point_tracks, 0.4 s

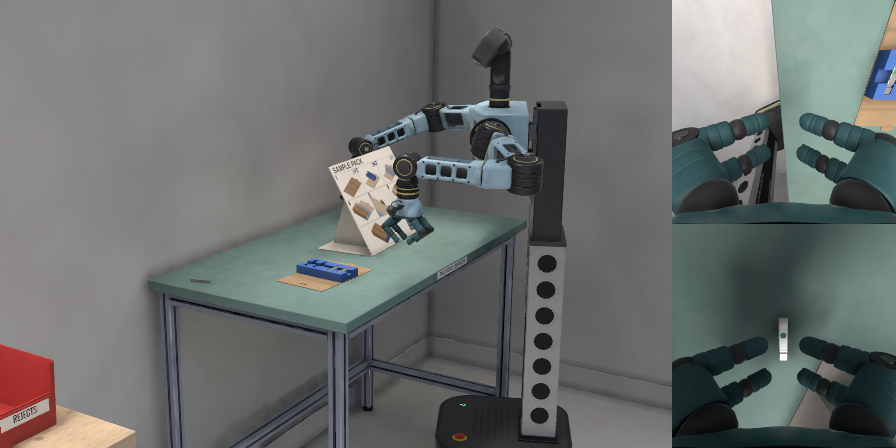R 86 -52 3343, 1 97 26, 97 5 -23, 26, tips 19 -21 109, 19 21 109, -19 21 109, -19 -20 109. L 192 57 2577, 0 97 25, -80 -15 58, 25, tips 19 21 109, 19 -21 108, -19 -21 109, -19 21 109. Base. Camera 1684, -1 -97 -25
0: (359.5, 174.9, 3.312)
1: (353.1, 208.0, 3.348)
2: (365.9, 208.7, 3.338)
3: (0.019, -0.021, 0.109)
4: (0.019, 0.021, 0.109)
5: (-0.019, 0.021, 0.109)
6: (-0.019, -0.020, 0.109)
10: (406.4, 201.0, 2.547)
11: (398.8, 242.7, 2.590)
12: (412.8, 245.4, 2.564)
13: (0.019, 0.021, 0.109)
14: (0.019, -0.021, 0.108)
15: (-0.019, -0.021, 0.109)
16: (-0.019, 0.021, 0.109)
base: (0.000, 0.000, 0.000)

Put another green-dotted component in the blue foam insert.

0: (359.2, 182.9, 3.319)
1: (352.8, 215.8, 3.355)
2: (365.7, 216.5, 3.344)
6: (-0.019, -0.020, 0.108)
10: (406.5, 201.0, 2.547)
11: (398.8, 242.7, 2.590)
12: (412.9, 245.4, 2.564)
15: (-0.019, -0.021, 0.108)
